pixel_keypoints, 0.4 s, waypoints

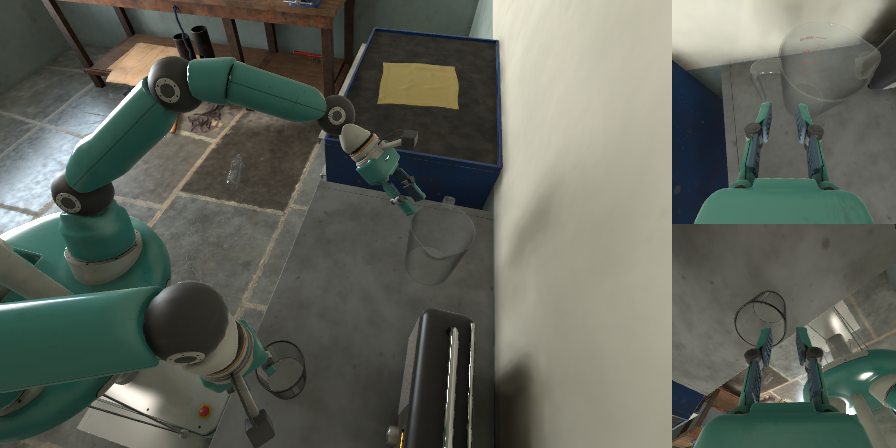R -121 223 502, 6 57 82, -82 50 -28, 31. L 159 -47 701, 68 67 29, -48 71 -52, 31. Camera 662, -2 -60 -80

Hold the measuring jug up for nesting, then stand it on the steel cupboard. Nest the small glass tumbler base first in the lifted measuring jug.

R393694517 L541400511575473509582448509
